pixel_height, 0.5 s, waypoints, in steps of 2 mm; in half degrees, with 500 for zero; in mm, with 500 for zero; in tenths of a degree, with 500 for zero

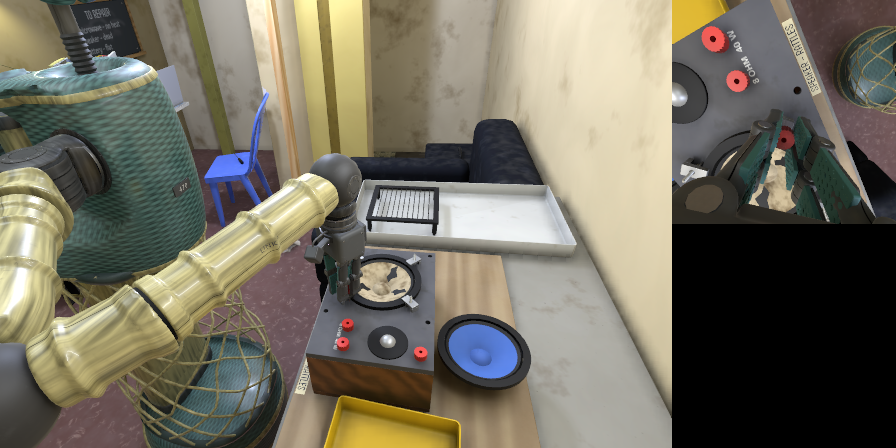R -25 513 547, 0 100 0, -57 0 82, 15. Base. Camera 1551, -5 56 83, 100 8 0

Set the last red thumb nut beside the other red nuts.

R338281532500551500485
